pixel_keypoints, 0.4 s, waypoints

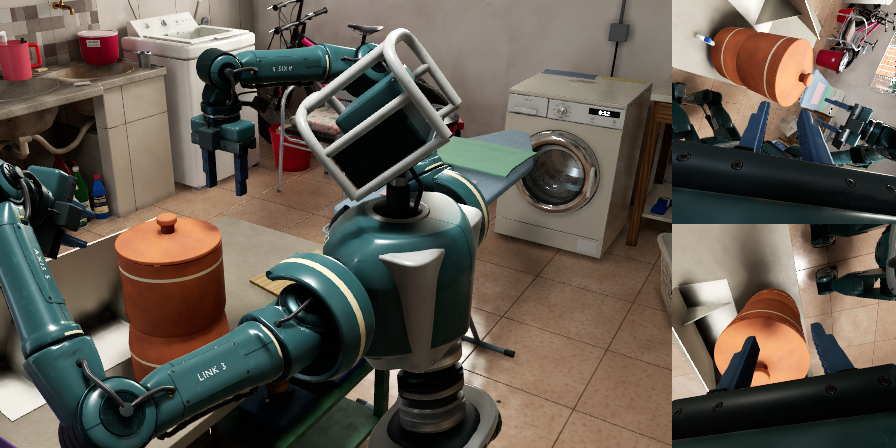R -198 -72 1263, -1 91 42, 83 24 -50, 60. L -366 6 1002, 16 21 96, 19 -97 18, 32. Base. Camera 865, 0 -91 -41

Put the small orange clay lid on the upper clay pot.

R400343507387432507421445507 L197475500250478500241531500 B500500500
